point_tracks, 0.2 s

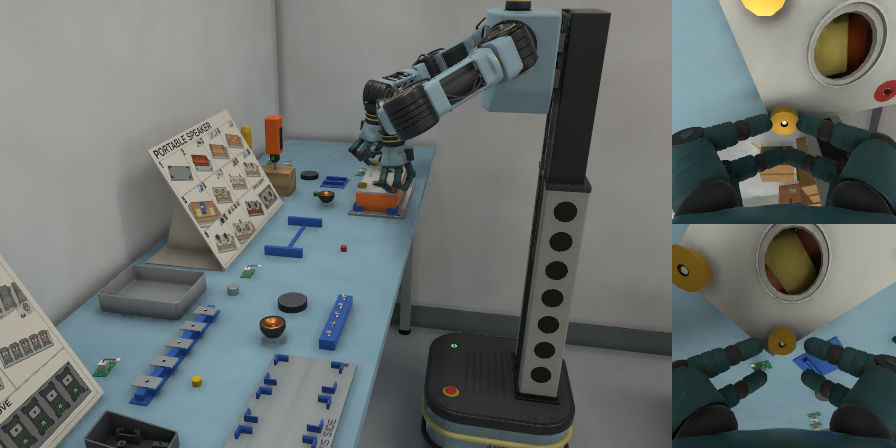R 104 -183 1814, -8 87 48, -77 26 -58, 35, tips 19 -25 110, 19 25 110, -19 25 110, -19 -25 109. L 168 -80 1578, 13 94 32, 48 -34 81, 19, tips 19 18 108, 19 -17 109, -19 -5 107, -19 6 107. Base. Camera 597, -1 -92 -39
0: (373.3, 125.4, 1.756)
1: (375.7, 161.1, 1.830)
2: (362.4, 164.6, 1.799)
3: (0.019, -0.025, 0.110)
4: (0.019, 0.025, 0.110)
5: (-0.019, 0.025, 0.110)
6: (-0.019, -0.025, 0.109)
10: (393.8, 148.6, 1.539)
11: (401.1, 190.7, 1.594)
12: (395.3, 195.1, 1.563)
13: (0.019, 0.018, 0.108)
14: (0.019, -0.017, 0.109)
15: (-0.019, -0.005, 0.107)
16: (-0.019, 0.006, 0.107)
base: (0.000, 0.000, 0.000)

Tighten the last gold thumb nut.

0: (373.2, 125.3, 1.755)
1: (369.0, 161.1, 1.829)
2: (365.5, 166.3, 1.781)
4: (0.019, 0.026, 0.110)
5: (-0.019, 0.024, 0.109)
10: (392.7, 148.6, 1.538)
11: (398.5, 193.2, 1.574)
12: (390.7, 194.5, 1.565)
13: (0.019, 0.010, 0.104)
14: (0.019, -0.007, 0.102)
15: (-0.019, 0.003, 0.101)
16: (-0.019, -0.002, 0.101)
